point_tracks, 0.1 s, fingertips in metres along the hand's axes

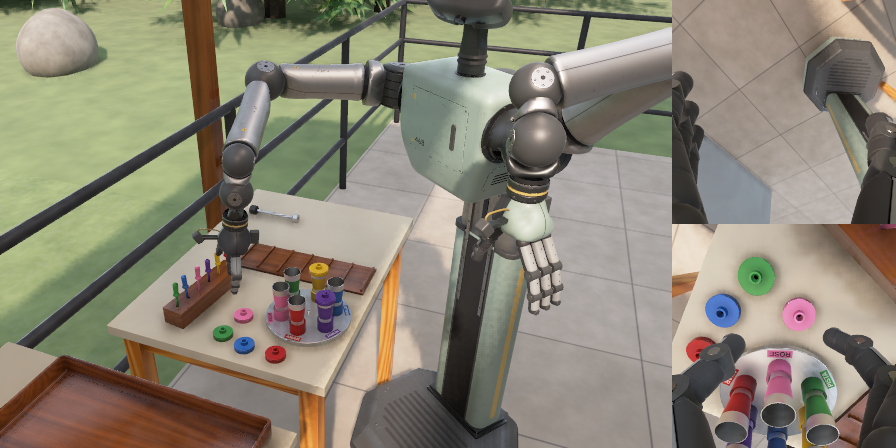R -254 132 1421, -12 87 48, -28 -49 83, 61, tips 0 -40 145, 23 102 130, 0 38 146, -23 102 129. L 281 83 936, -1 86 50, -50 -44 74, 126, tips 0 76 145, 23 -74 147, 0 -74 147, -23 -74 147. Base. Camera 974, 1 -87 -50
0: (233.5, 234.8, 1.363)
1: (233.6, 286.5, 1.387)
2: (229.4, 267.8, 1.454)
3 thumb: (0.000, -0.040, 0.145)
4 index: (0.023, 0.102, 0.130)
5 middle: (0.000, 0.038, 0.146)
6 ring: (-0.023, 0.102, 0.129)
10: (521.8, 209.3, 0.876)
11: (477.8, 252.9, 0.991)
12: (543.9, 298.7, 0.882)
13 thumb: (0.000, 0.076, 0.145)
14 index: (0.023, -0.074, 0.147)
15 middle: (0.000, -0.074, 0.147)
16 ring: (-0.023, -0.074, 0.147)
base: (0.000, 0.000, 0.000)

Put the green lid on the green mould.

0: (225.4, 254.8, 1.360)
1: (228.3, 306.2, 1.385)
2: (224.5, 286.4, 1.452)
6 ring: (-0.023, 0.102, 0.130)
10: (522.4, 209.3, 0.876)
11: (478.2, 252.7, 0.991)
12: (544.2, 298.7, 0.882)
